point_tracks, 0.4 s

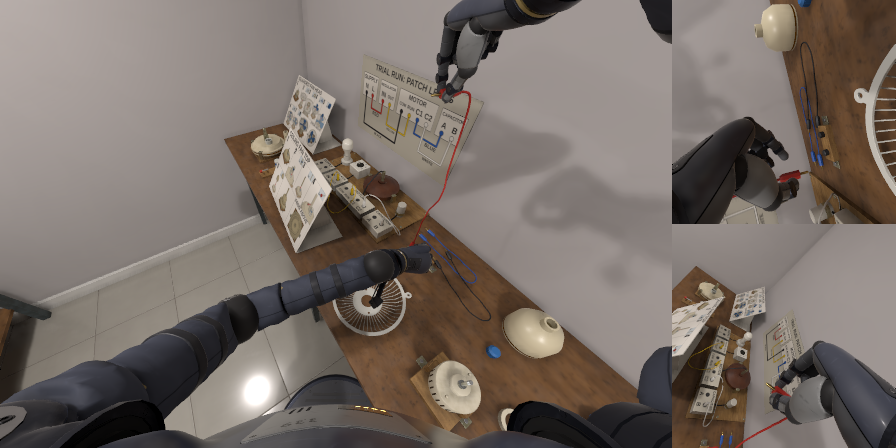R 171 -208 344, 11 41 91, -19 -89 42, 0, tips 18 37 124, 18 59 127, 7 45 63, -10 43 56, -22 42 51. L 225 89 669, 18 -22 96, -97 -22 14, 14, tips 14 -26 124, 15 -68 125, 7 -44 74, -10 -40 66, -21 -39 60. Base. Head 0 50. Camera 715, 0 -64 -76
0: (486.1, -22.5, 0.235)
1: (449.3, 91.4, 0.339)
2: (444.0, 83.1, 0.348)
3: (0.018, 0.037, 0.124)
4: (0.018, 0.059, 0.127)
5: (0.007, 0.045, 0.063)
6: (-0.010, 0.043, 0.056)
7: (-0.022, 0.042, 0.051)
10: (417.2, 269.7, 0.554)
11: (404.6, 251.5, 0.671)
12: (416.3, 254.3, 0.666)
13: (0.014, -0.026, 0.124)
14: (0.015, -0.068, 0.125)
15: (0.007, -0.044, 0.074)
16: (-0.010, -0.040, 0.066)
17: (-0.021, -0.039, 0.060)
base: (0.000, 0.000, 0.000)
head: (0.001, 0.871)

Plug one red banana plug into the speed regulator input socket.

0: (486.4, -22.6, 0.235)
1: (449.5, 91.2, 0.340)
2: (444.2, 83.0, 0.348)
3: (0.019, 0.055, 0.117)
4: (0.019, 0.038, 0.119)
5: (0.007, 0.044, 0.063)
10: (419.2, 260.2, 0.569)
11: (406.2, 244.1, 0.686)
12: (417.5, 246.9, 0.682)
13: (0.014, -0.026, 0.123)
14: (0.015, -0.067, 0.125)
15: (0.006, -0.044, 0.074)
16: (-0.010, -0.041, 0.066)
head: (0.001, 0.870)
